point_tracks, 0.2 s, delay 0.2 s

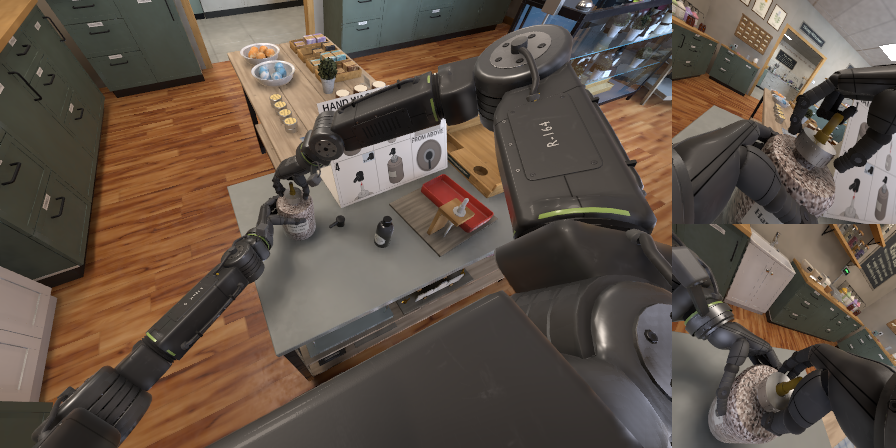R -106 -77 640, 2 58 81, -96 -23 18, 48, tips 13 9 104, 21 70 105, 5 69 106, -8 34 53, -18 32 48. L -116 -44 677, 77 -32 55, 60 65 -47, 81, tips 13 13 101, 18 -89 104, 3 -88 105, -10 -86 103, -23 -83 88. Base. Head -25 54. Camera 1481, 0 -59 -81
0: (283.9, 153.8, 0.542)
1: (305.3, 195.1, 0.634)
2: (280.1, 189.5, 0.646)
3: (0.013, 0.009, 0.104)
4: (0.021, 0.070, 0.105)
5: (0.005, 0.069, 0.106)
6: (-0.008, 0.034, 0.053)
7: (-0.018, 0.032, 0.048)
10: (247.3, 220.6, 0.611)
11: (301.3, 218.7, 0.654)
12: (281.4, 195.0, 0.701)
13: (0.013, 0.013, 0.101)
14: (0.018, -0.089, 0.104)
15: (0.003, -0.088, 0.105)
16: (-0.010, -0.086, 0.103)
17: (-0.023, -0.083, 0.088)
base: (0.000, 0.000, 0.000)
head: (-0.435, 0.943)

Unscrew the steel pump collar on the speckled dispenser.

0: (284.5, 153.8, 0.541)
1: (296.8, 202.0, 0.620)
2: (287.8, 183.6, 0.656)
4: (0.020, 0.069, 0.105)
6: (-0.008, 0.034, 0.054)
7: (-0.018, 0.032, 0.049)
10: (247.6, 220.5, 0.612)
11: (300.8, 217.8, 0.656)
12: (282.2, 195.7, 0.700)
13: (0.013, 0.003, 0.103)
14: (0.017, -0.076, 0.107)
15: (0.003, -0.082, 0.106)
16: (-0.010, -0.084, 0.104)
17: (-0.024, -0.085, 0.088)
